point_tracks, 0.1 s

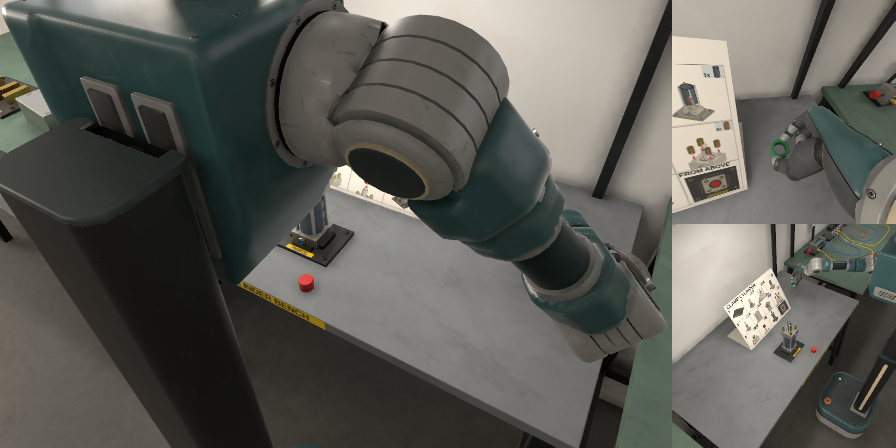R 346 -82 969, -11 43 90, 92 -30 25, 14, tips 15 28 124, 16 68 125, 7 45 63, -10 42 56, -22 41 51. Base. Camera 771, -6 -74 -67
0: (534.6, 148.7, 0.861)
1: (499.1, 184.6, 0.965)
2: (513.0, 180.1, 0.973)
3: (0.015, 0.028, 0.124)
4: (0.016, 0.068, 0.125)
5: (0.007, 0.045, 0.063)
6: (-0.010, 0.042, 0.056)
7: (-0.022, 0.041, 0.051)
base: (0.000, 0.000, 0.000)

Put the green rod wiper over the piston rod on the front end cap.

0: (504.1, 138.7, 0.854)
1: (473.0, 176.0, 0.957)
2: (481.0, 172.8, 0.964)
3: (0.017, 0.049, 0.118)
4: (0.018, 0.049, 0.119)
5: (0.007, 0.045, 0.062)
6: (-0.011, 0.041, 0.057)
7: (-0.021, 0.041, 0.052)
